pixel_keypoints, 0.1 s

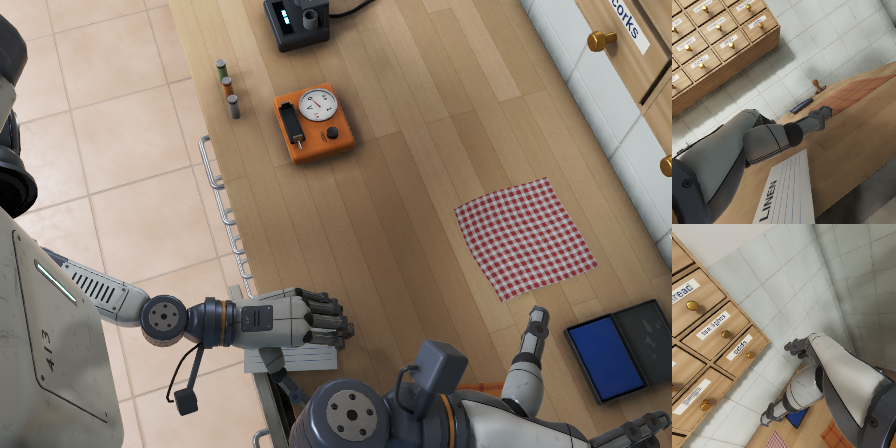R 206 118 577, 66 -45 61, 69 68 -25, 96, tips 15 -12 123, 21 106 124, 4 106 125, -13 107 122, -28 104 102. L -11 165 978, 65 32 69, -76 32 56, 8, tips 100 -46 83, 18 -63 123, 4 -74 125, -13 -61 118, -27 -75 109. Camera 981, 0 -41 -91

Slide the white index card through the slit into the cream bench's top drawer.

R679860501 L401649476462677479480668475t500500500i502497502m500500500r500494503l500499500
